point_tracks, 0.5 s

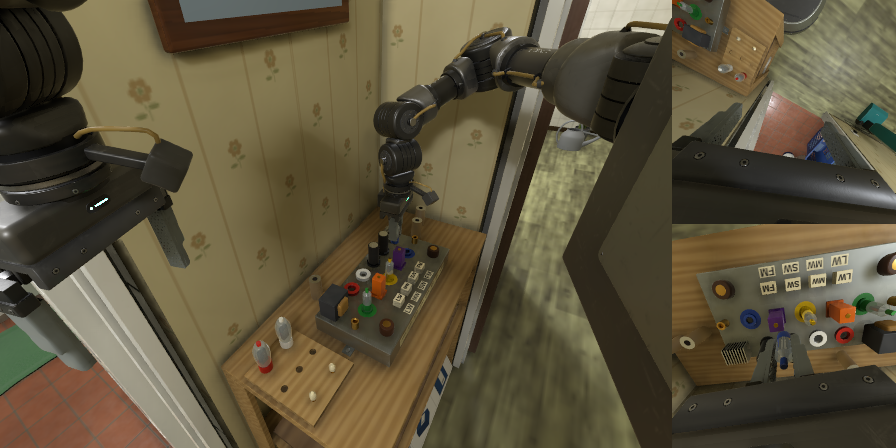R 152 23 824, 6 82 57, -47 53 -71, 20. L -188 69 300, 6 82 58, -28 57 -77, 110. Base. Camera 671, -6 -82 -58
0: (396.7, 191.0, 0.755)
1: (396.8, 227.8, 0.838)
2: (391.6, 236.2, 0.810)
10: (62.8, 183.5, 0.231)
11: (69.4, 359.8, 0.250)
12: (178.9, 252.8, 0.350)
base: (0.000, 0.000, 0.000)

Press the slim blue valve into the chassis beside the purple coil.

0: (410.3, 198.6, 0.830)
1: (408.6, 233.6, 0.906)
2: (405.7, 237.5, 0.892)
10: (63.3, 183.2, 0.231)
11: (69.8, 359.5, 0.250)
12: (179.1, 252.6, 0.350)
